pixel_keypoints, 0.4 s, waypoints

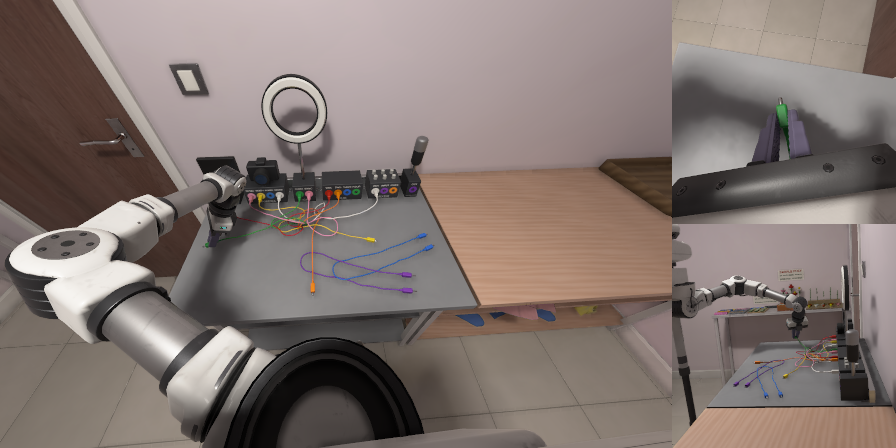R -388 54 702, -47 75 46, -47 -66 59, 12. Base. Camera 1412, 0 -67 -74

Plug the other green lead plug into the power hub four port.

R415445418402488458404481451 B500500500
